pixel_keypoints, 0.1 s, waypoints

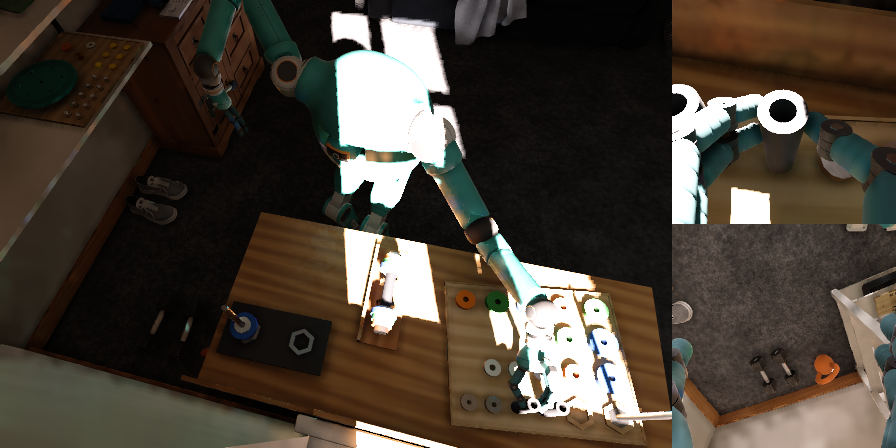R -381 -358 1340, 3 47 88, 83 48 -29, 126, tips 0 -75 146, 12 74 147, -12 74 147. L 491 450 957, -6 99 9, -99 -7 8, 25, tips 0 21 145, 12 -21 146, -12 -21 146. Base. Camera 1181, -4 -48 -88

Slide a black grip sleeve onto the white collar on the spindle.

R381308500377335501407360499t500500500i500500500m500500500 L698696499687764499699766501t500486495i500511497m500512497 B500500500
